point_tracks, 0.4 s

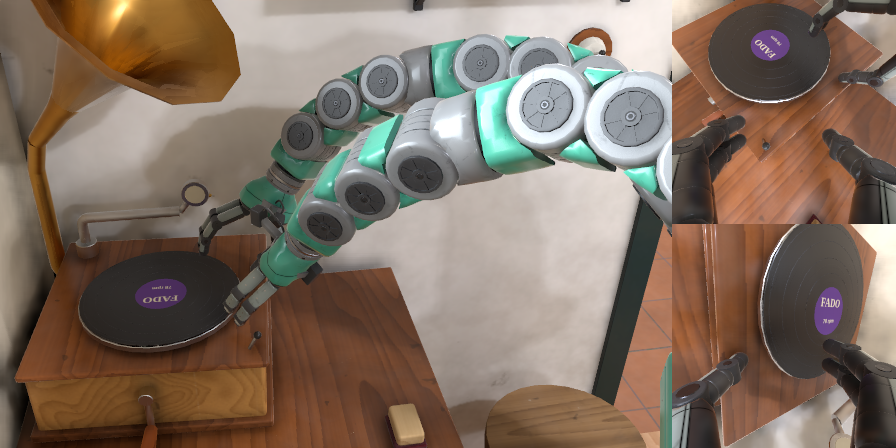R -170 51 1195, -56 77 30, -79 -39 -47, 82, tips 0 -49 146, 12 50 147, -12 50 147. L -106 101 1044, -45 53 72, 61 -40 68, 84, tips 0 51 146, 12 -50 147, -12 -50 147. Camera 837, 0 -86 -52
0: (270.6, 196.8, 1.159)
1: (257.7, 265.1, 1.219)
2: (204.5, 242.2, 1.171)
3: (0.000, -0.049, 0.146)
4: (0.012, 0.050, 0.147)
5: (-0.012, 0.050, 0.147)
10: (295.0, 251.6, 0.958)
11: (285.0, 277.1, 1.079)
12: (235.5, 311.2, 1.009)
13: (0.000, 0.051, 0.146)
14: (0.012, -0.050, 0.147)
15: (-0.012, -0.050, 0.147)

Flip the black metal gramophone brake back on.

0: (300.3, 181.7, 1.149)
1: (287.4, 252.2, 1.210)
2: (231.8, 227.2, 1.159)
3: (0.000, -0.052, 0.146)
4: (0.012, 0.052, 0.147)
5: (-0.012, 0.052, 0.147)
10: (325.6, 223.1, 0.906)
11: (312.6, 253.1, 1.029)
12: (260.7, 288.4, 0.956)
13: (0.000, 0.053, 0.146)
14: (0.012, -0.052, 0.147)
15: (-0.012, -0.052, 0.147)
